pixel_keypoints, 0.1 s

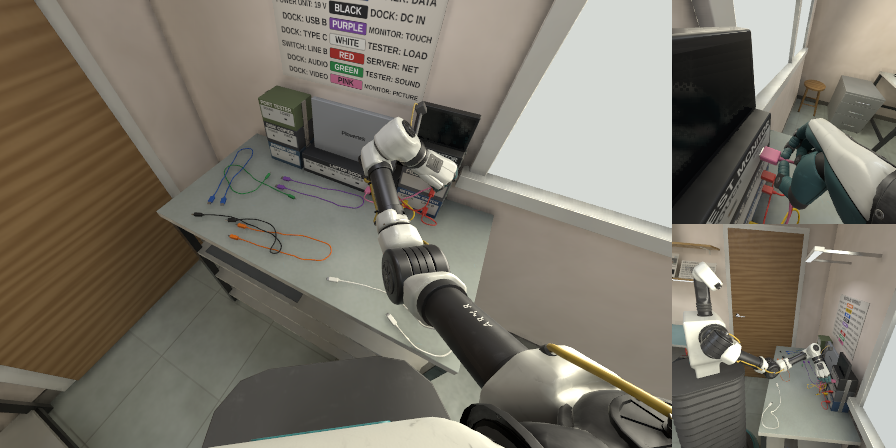R 285 -126 737, 27 21 94, 87 36 -33, 0, tips 17 38 106, 19 52 108, 7 43 65, -10 41 58, -21 40 52. Base. Head -6 51. Camera 1492, 0 -62 -78

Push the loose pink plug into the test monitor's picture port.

R605402501t501509496i502491495m500501498r499501499l500500499
